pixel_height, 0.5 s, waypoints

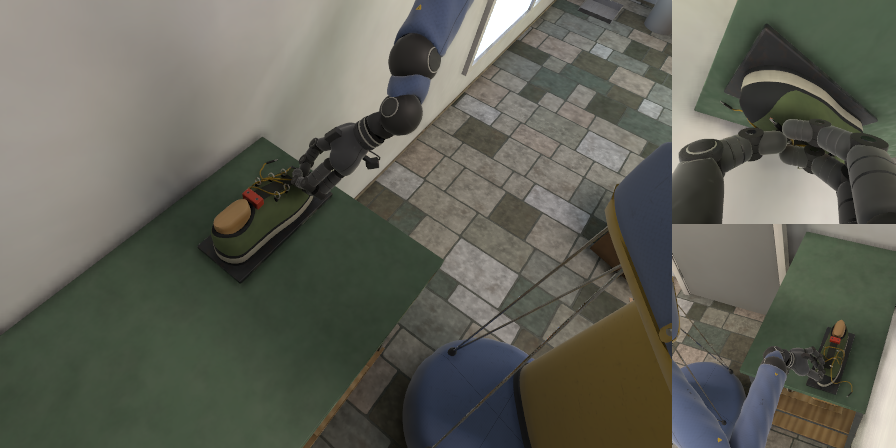R -41 698 567, -69 72 1, -3 -2 -100, 0, tips 0 -9 158, 15 8 159, -15 6 159. Base. Camera 792, 4 84 54, 100 -5 0

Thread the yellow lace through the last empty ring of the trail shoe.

R299175094503503500500t500501499i500498500m500499499 B500500500
